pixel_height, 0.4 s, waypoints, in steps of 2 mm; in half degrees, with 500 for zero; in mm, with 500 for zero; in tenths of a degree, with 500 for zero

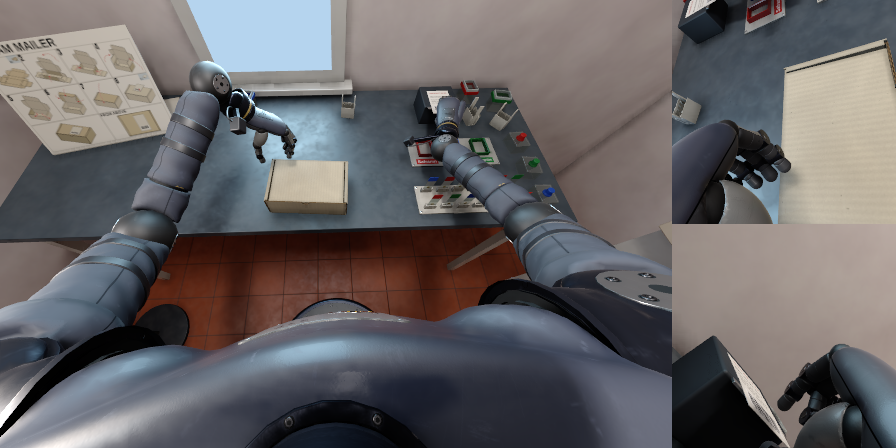R 364 553 675, 40 63 67, -2 -72 69, 16, tips 15 26 124, 15 70 125, 6 43 75, -10 40 66, -21 39 60. L -165 501 442, -13 98 -12, -89 -17 -43, 57, tips 15 -11 124, 21 -83 125, 4 -83 125, -13 -83 122, -27 -85 109. Base. Camera 1397, 0 90 43, 100 0 0

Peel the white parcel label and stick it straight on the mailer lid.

R441110420500500500491t500507500i500495500m500500500r500501501l500500500 L274155448500500500501t500500500i500499500m501500501r500500500l500500500 B500500500
